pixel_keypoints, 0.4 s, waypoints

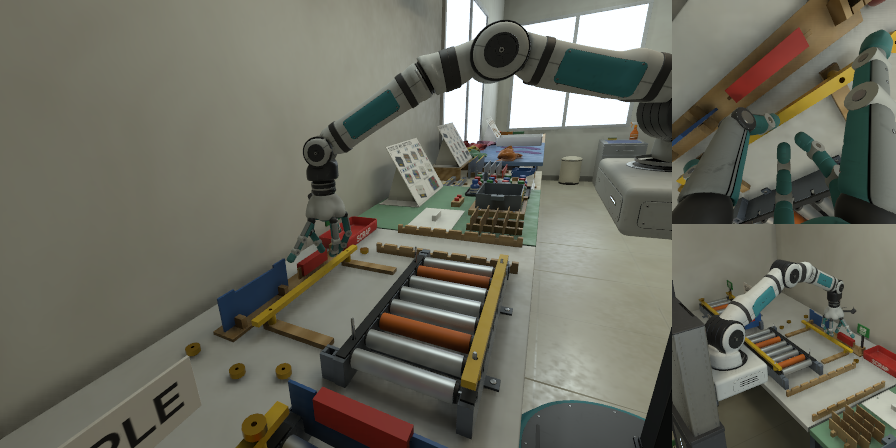R -18 65 866, 7 95 31, 86 10 -51, 28, tips 0 -22 147, 109 -36 132, 13 18 147, -13 18 146, -111 -36 131. Base. Camera 421, -8 -95 -31

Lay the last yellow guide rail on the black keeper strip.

R474498446473564447486568451i504499496m500500500r499500500l498499498 B500500500
